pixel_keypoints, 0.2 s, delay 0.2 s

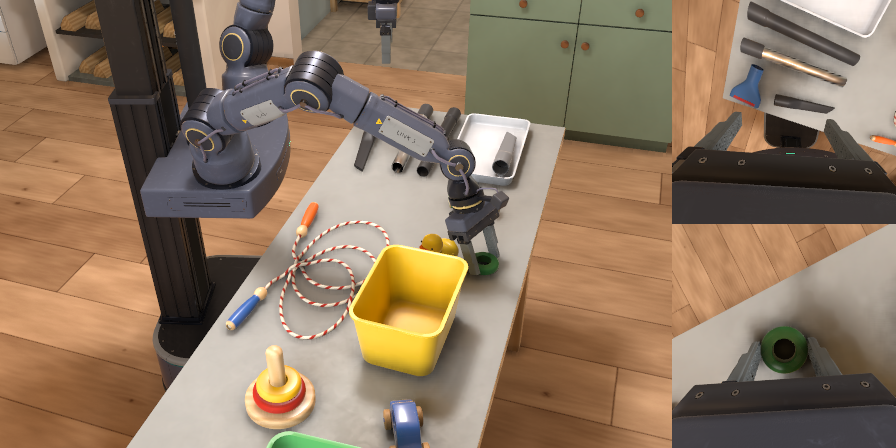R 301 74 1571, 31 89 35, -68 46 -57, 61. L 125 -429 1881, 5 81 59, -9 59 -80, 110. Base. Camera 1778, -5 -81 -59

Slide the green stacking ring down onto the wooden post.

R632445482657514479635538484 L549165500549254500551221500 B500500500
